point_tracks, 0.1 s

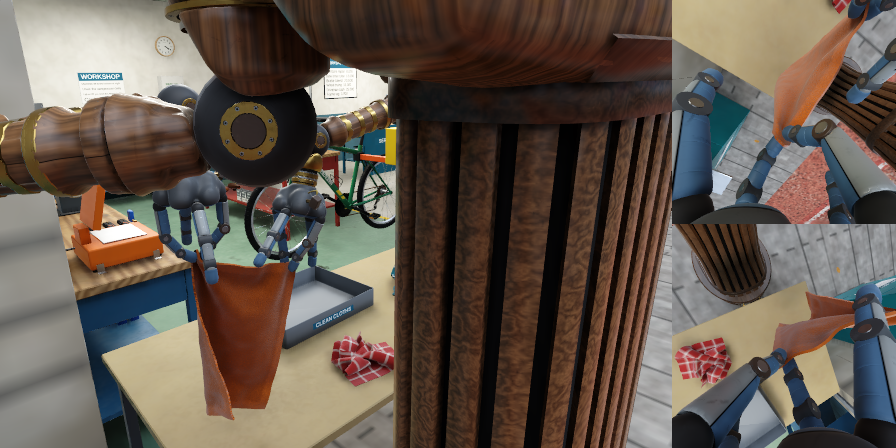R -106 87 1037, -18 98 1, -90 -17 40, 0, tips 0 -8 182, 128 0 172, 0 9 183, -116 0 177. L -272 62 889, 2 95 30, 88 -16 44, 0, tips 0 10 175, 116 0 177, 2 -10 173, -116 0 177. Base. Camera 789, -3 -96 -29
0: (298.1, 209.7, 1.035)
1: (292.5, 261.9, 1.033)
2: (285.1, 260.1, 1.041)
3: (0.000, -0.008, 0.182)
4: (0.128, 0.000, 0.172)
5: (0.000, 0.009, 0.183)
6: (-0.116, 0.000, 0.177)
10: (189.6, 195.3, 0.854)
11: (202.0, 253.5, 0.894)
12: (191.7, 255.5, 0.885)
13: (0.000, 0.010, 0.175)
14: (0.116, 0.000, 0.177)
15: (0.002, -0.010, 0.173)
16: (-0.116, 0.000, 0.177)
base: (0.000, 0.000, 0.000)

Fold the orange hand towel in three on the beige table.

0: (295.1, 203.5, 1.018)
1: (293.1, 256.5, 1.024)
2: (285.2, 254.9, 1.032)
3: (0.000, 0.030, 0.156)
4: (0.129, 0.000, 0.171)
5: (0.000, -0.044, 0.142)
10: (187.4, 200.3, 0.845)
11: (200.0, 258.8, 0.885)
12: (189.6, 260.9, 0.876)
13: (0.000, -0.010, 0.160)
15: (0.000, 0.019, 0.151)
